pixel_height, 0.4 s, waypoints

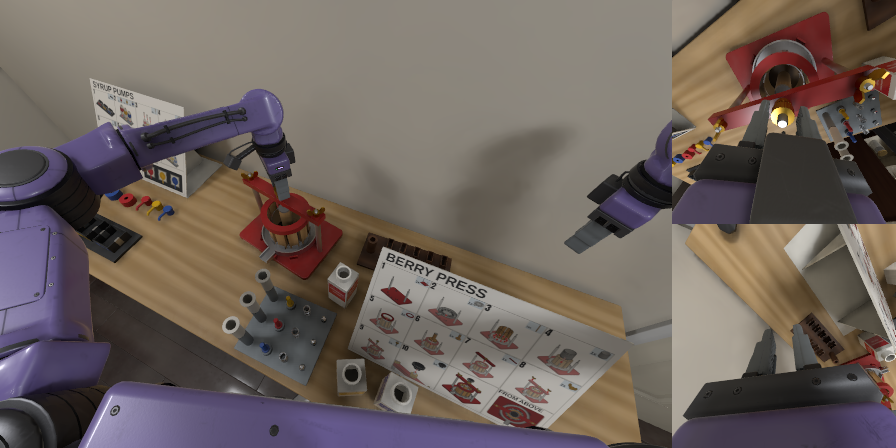R 435 402 256, 0 100 0, -82 0 -57, 26. L -141 502 471, 0 100 0, 44 0 -90, 40. Base. Head 6 54. Camera 723, 0 81 58, 100 0 0

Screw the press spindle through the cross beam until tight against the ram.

R582238322 L279187222500379500500 B500500500
